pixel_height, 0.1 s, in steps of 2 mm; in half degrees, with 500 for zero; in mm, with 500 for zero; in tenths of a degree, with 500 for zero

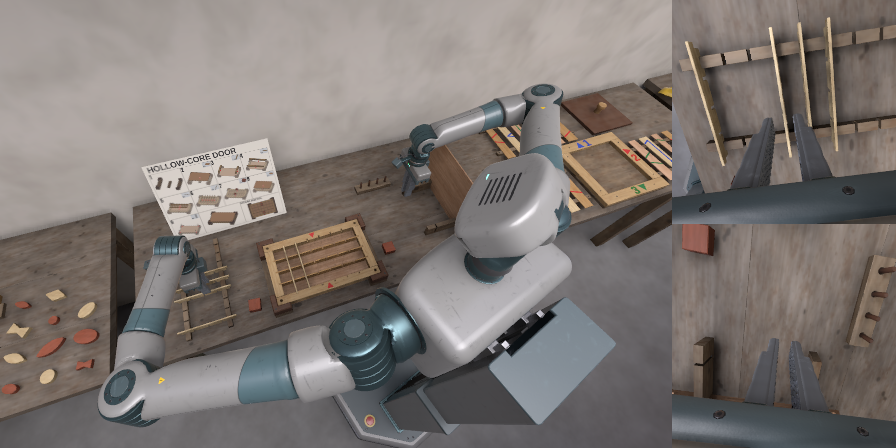R 280 961 735, 0 100 0, -33 0 94, 14. L -406 1007 376, 0 100 0, -33 0 94, 24. Base. Camera 1904, 2 85 52, 100 -2 0

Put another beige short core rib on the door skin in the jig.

R405190471 L208289427500500500500 B500500500
